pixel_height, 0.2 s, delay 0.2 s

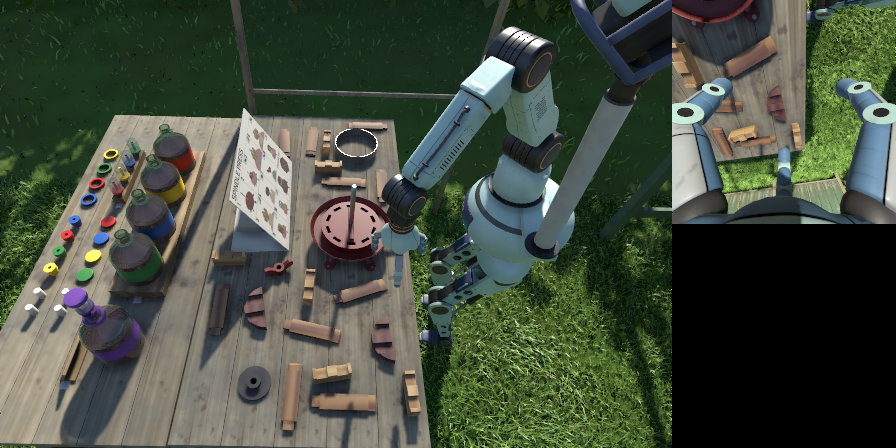R 184 908 587, 9 100 1, 80 -6 -59, 124, tips 0 -70 147, 60 35 146, -60 35 146. Base. Camera 1165, 2 79 61, 100 -3 0

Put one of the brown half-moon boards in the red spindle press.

R391293165496463497500t500500500i500500500m500500500 B500500500
